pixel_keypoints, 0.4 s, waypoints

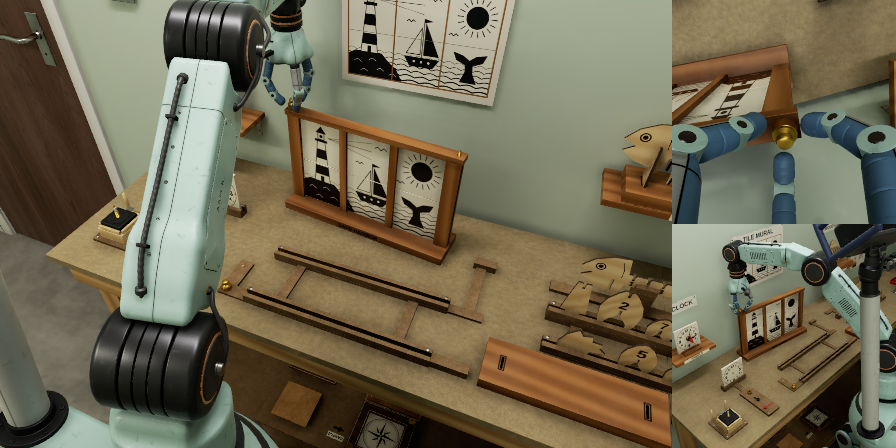R -90 -258 1028, 1 75 66, -33 -62 71, 32, tips 0 -24 147, 20 12 146, -21 12 147. Base. Camera 754, -1 -75 -66

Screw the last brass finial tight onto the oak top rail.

R445154422456256431445244426t500500500i500500500m500501499 B500500500
